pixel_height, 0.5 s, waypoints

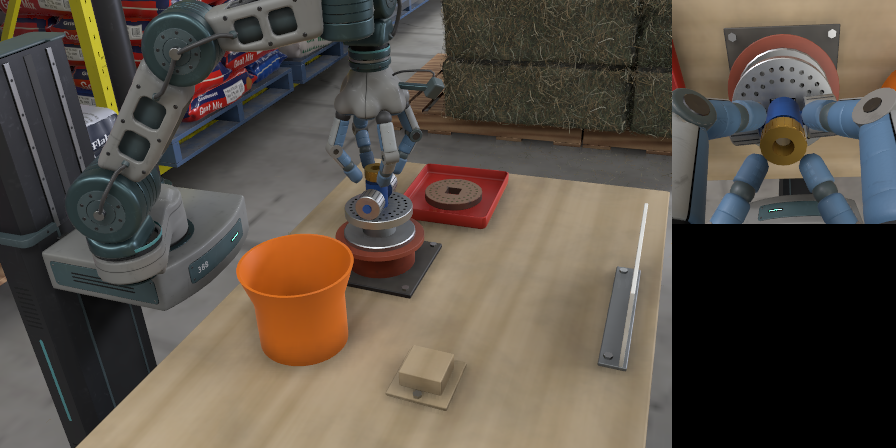R 27 431 945, 0 100 0, -95 0 -31, 44, tips 0 -32 157, 32 0 157, 0 31 157, -32 0 157. Base. Camera 605, -4 48 87, 100 8 0

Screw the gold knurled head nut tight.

R375167175500501500488t500507500i494500500m500493500r508500500 B500500500
